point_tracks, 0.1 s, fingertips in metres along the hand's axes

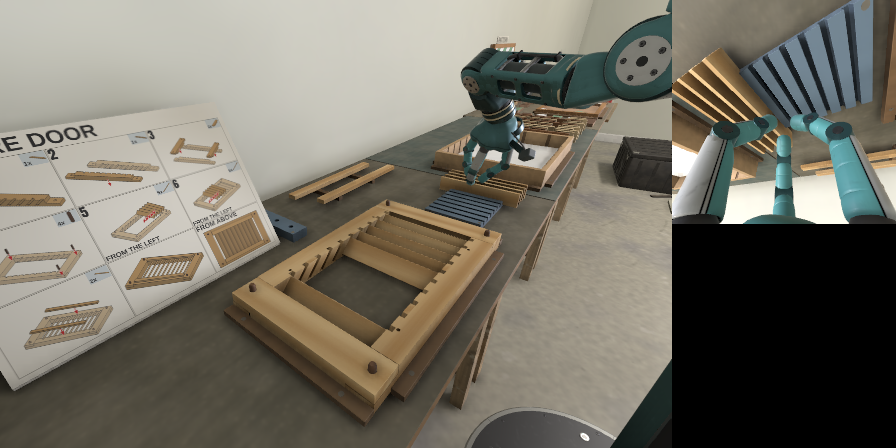R 331 -115 781, -8 69 72, -98 -17 5, 20, tips 0 -18 152, 16 9 152, -16 9 153. Base. Camera 357, -2 -88 -48
0: (495.6, 129.8, 0.694)
1: (482.3, 176.0, 0.780)
2: (465.5, 173.4, 0.782)
3 thumb: (0.000, -0.018, 0.152)
4 index: (0.016, 0.009, 0.152)
5 middle: (-0.016, 0.009, 0.153)
base: (0.000, 0.000, 0.000)

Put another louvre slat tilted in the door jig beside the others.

0: (498.1, 135.4, 0.717)
1: (486.5, 178.0, 0.806)
2: (469.9, 176.1, 0.809)
4 index: (0.016, 0.009, 0.153)
